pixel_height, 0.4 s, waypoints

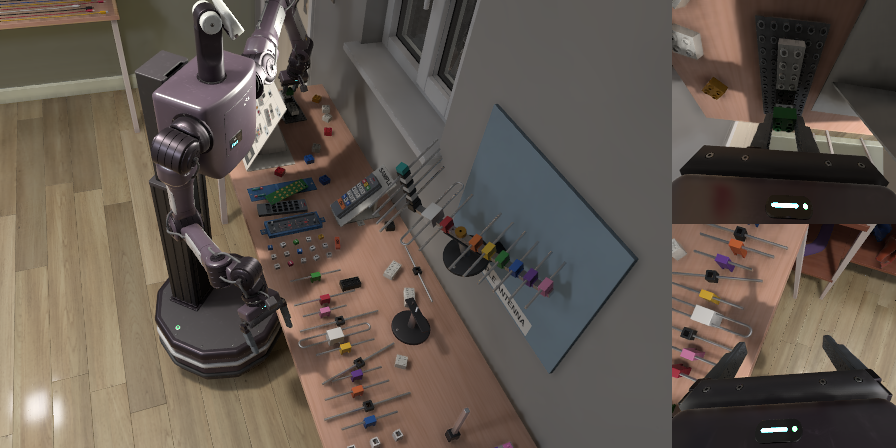R -56 1339 823, 34 88 -34, -71 0 -71, 110. L -76 1349 2019, -17 90 40, -92 0 -39, 30. Base. Camera 1448, 6 73 68, 100 -9 0

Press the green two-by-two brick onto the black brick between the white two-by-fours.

R271335108501499501500 L288089099500500500490 B500500500
